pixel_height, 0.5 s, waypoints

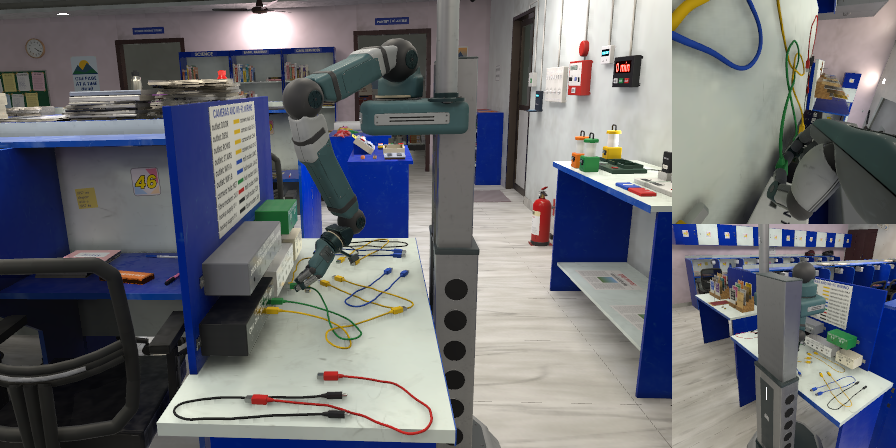R -122 499 1338, -77 63 4, -3 3 -100, 3, tips 19 34 106, 18 59 109, 6 45 63. Base. Camera 546, -1 24 97, 100 3 0

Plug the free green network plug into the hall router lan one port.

R288285044500507500497t501517490i504483489m500500500
